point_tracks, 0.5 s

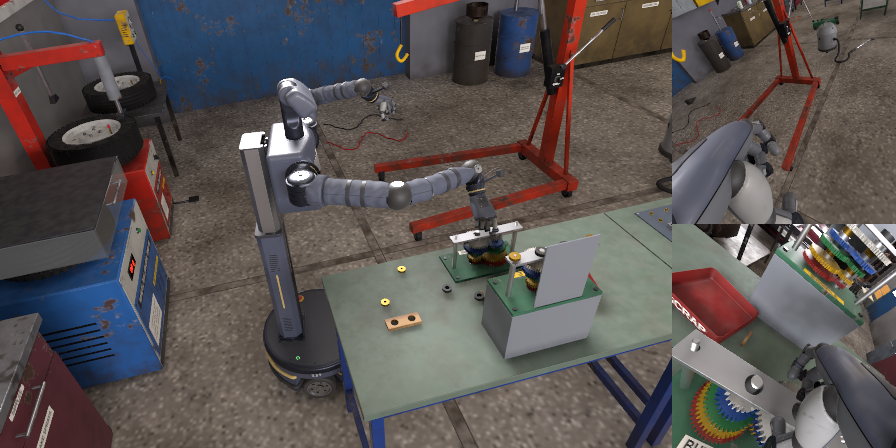R 536 23 1682, 12 80 59, 22 56 -80, 30, tips 16 16 107, 16 78 108, 6 44 67, -10 41 59, -22 40 53. L 254 -487 2180, 37 84 40, -53 54 -65, 30, tips 16 -16 107, 16 -78 108, 6 -43 74, -10 -40 66, -22 -39 59. Base. Camera 1230, -9 -80 -60
0: (487.5, 201.9, 1.611)
1: (481.9, 225.6, 1.702)
2: (488.5, 233.6, 1.662)
3: (0.016, 0.016, 0.107)
4: (0.016, 0.078, 0.108)
5: (0.006, 0.044, 0.067)
6: (-0.010, 0.041, 0.059)
7: (-0.022, 0.040, 0.053)
10: (381.4, 93.1, 2.132)
11: (387.5, 119.9, 2.164)
12: (392.4, 115.6, 2.196)
13: (0.016, -0.016, 0.107)
14: (0.016, -0.078, 0.108)
15: (0.006, -0.043, 0.074)
16: (-0.010, -0.040, 0.066)
17: (-0.022, -0.039, 0.059)
base: (0.000, 0.000, 0.000)

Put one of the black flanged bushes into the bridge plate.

0: (490.1, 182.3, 1.564)
1: (484.1, 207.8, 1.655)
2: (491.0, 215.6, 1.615)
4: (0.017, 0.078, 0.108)
5: (0.006, 0.044, 0.074)
6: (-0.010, 0.041, 0.064)
7: (-0.021, 0.040, 0.058)
10: (381.3, 93.1, 2.133)
11: (387.4, 119.9, 2.164)
12: (392.4, 115.6, 2.196)
13: (0.016, -0.015, 0.107)
14: (0.016, -0.079, 0.108)
